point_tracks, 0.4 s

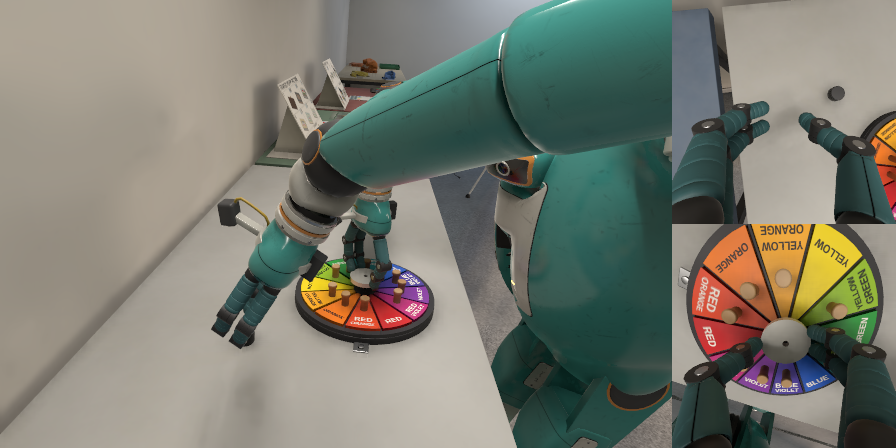R 53 87 793, -6 91 41, -43 -39 81, 49, tips 0 -32 145, 12 32 146, -12 35 146. L -109 110 520, -49 73 47, 27 -39 88, 32, tips 0 25 146, 12 -24 146, -12 -24 147. Base. Camera 460, 5 -91 -41
0: (370.8, 210.1, 0.744)
1: (374.2, 281.1, 0.765)
2: (355.6, 262.6, 0.821)
3: (0.000, -0.032, 0.145)
4: (0.012, 0.032, 0.146)
5: (-0.012, 0.035, 0.146)
10: (287.2, 244.5, 0.463)
11: (251.8, 304.2, 0.543)
12: (232.1, 329.5, 0.497)
13: (0.000, 0.025, 0.146)
14: (0.012, -0.024, 0.146)
15: (-0.012, -0.024, 0.147)
base: (0.000, 0.000, 0.000)

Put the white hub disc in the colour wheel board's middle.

0: (370.4, 212.9, 0.745)
1: (371.8, 281.3, 0.773)
2: (357.4, 266.7, 0.817)
3: (0.000, -0.028, 0.144)
4: (0.012, 0.027, 0.145)
5: (-0.012, 0.034, 0.146)
10: (287.2, 244.6, 0.463)
11: (251.9, 304.2, 0.543)
12: (232.1, 329.7, 0.497)
